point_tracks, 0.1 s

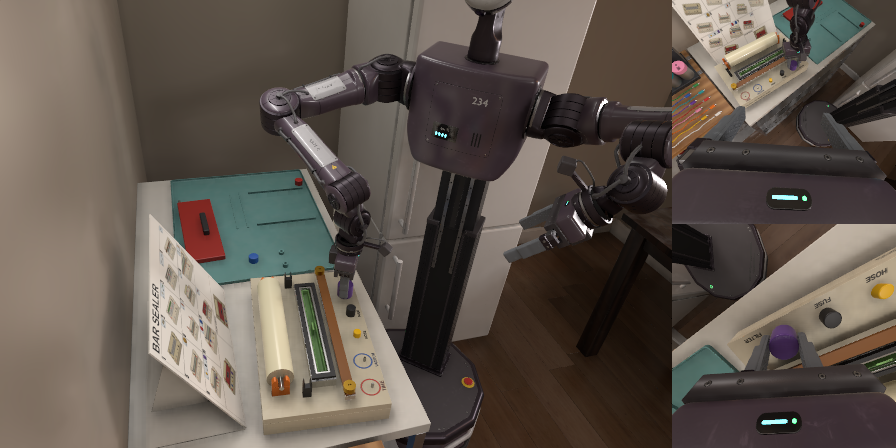R 24 158 1303, -6 82 57, -21 55 -81, 39. L 336 26 952, -63 39 67, 49 -47 73, 110. Base. Camera 1830, 6 -82 -57
0: (348.2, 247.9, 1.235)
1: (346.8, 278.7, 1.327)
2: (342.2, 293.8, 1.279)
10: (581.7, 210.6, 0.871)
11: (526.9, 220.5, 0.999)
12: (510.7, 255.7, 0.904)
base: (0.000, 0.000, 0.000)

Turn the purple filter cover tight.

0: (347.8, 248.3, 1.236)
1: (350.6, 281.1, 1.322)
2: (337.5, 291.8, 1.286)
10: (581.5, 210.7, 0.871)
11: (526.7, 220.5, 0.999)
12: (510.4, 255.8, 0.904)
